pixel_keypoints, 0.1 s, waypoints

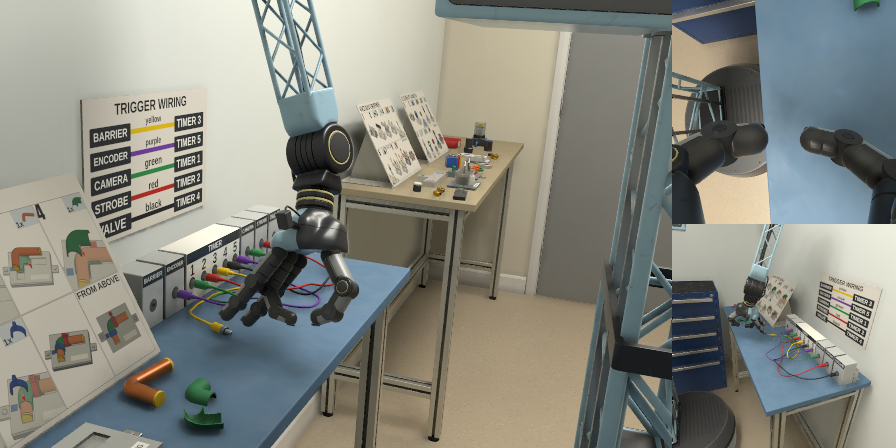R -49 150 1100, -8 96 -27, -88 5 46, 25, tips 0 -25 158, 30 122 160, 0 23 160, -30 122 159. Camera 1350, 6 -97 -25

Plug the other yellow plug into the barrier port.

R479521499478636497452633504t500499500i500504496m500501500r500504496
